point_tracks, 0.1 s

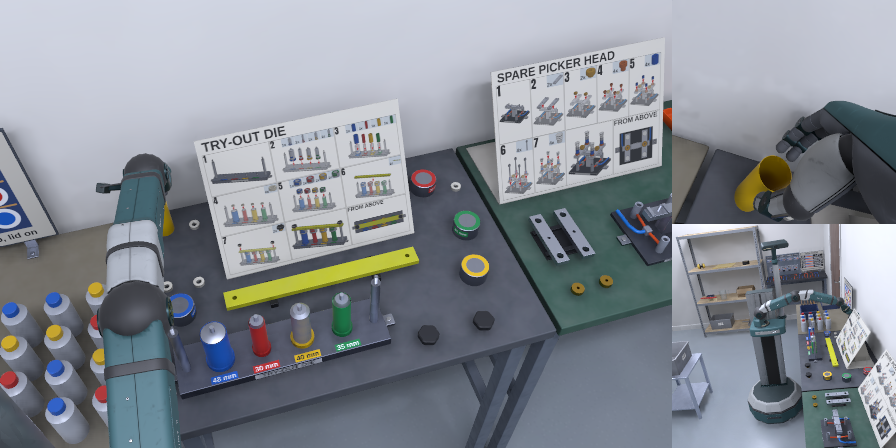R -384 -49 1430, -16 62 76, 4 -77 64, 49, tips 15 15 125, 21 79 126, 4 79 125. Base. Camera 1166, -1 -63 -77
0: (152.2, 161.0, 1.338)
1: (151.5, 212.5, 1.408)
2: (158.3, 188.2, 1.452)
3: (0.015, 0.015, 0.125)
4: (0.021, 0.079, 0.126)
5: (0.004, 0.079, 0.125)
base: (0.000, 0.000, 0.000)

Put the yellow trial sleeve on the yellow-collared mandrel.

0: (153.9, 166.7, 1.351)
1: (153.4, 216.8, 1.422)
2: (159.8, 193.7, 1.464)
3: (0.015, 0.016, 0.125)
4: (0.021, 0.078, 0.126)
5: (0.005, 0.079, 0.125)
base: (0.000, 0.000, 0.001)
